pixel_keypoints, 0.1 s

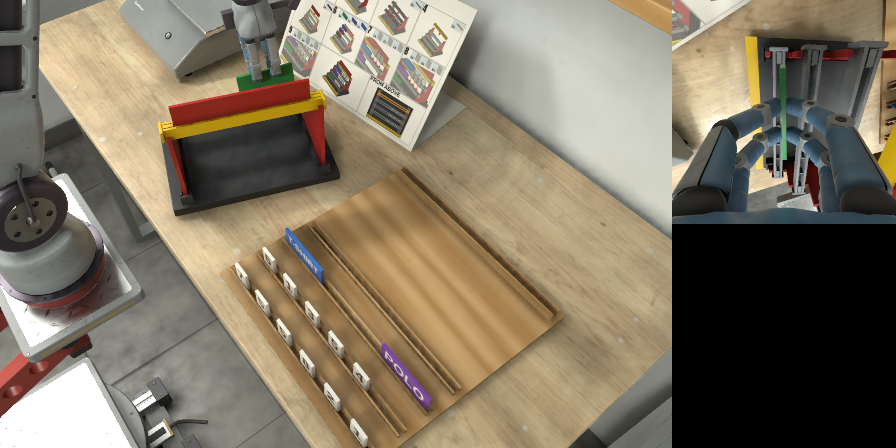R -139 -296 1134, 8 65 76, 34 70 -63, 0, tips 18 -8 146, 18 8 146, -18 8 147, -18 -9 146. Base. Camera 900, 0 -60 -80

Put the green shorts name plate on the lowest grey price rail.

R417206524427282524430292521t500515492i500479489m500477487r500522488 B500500500
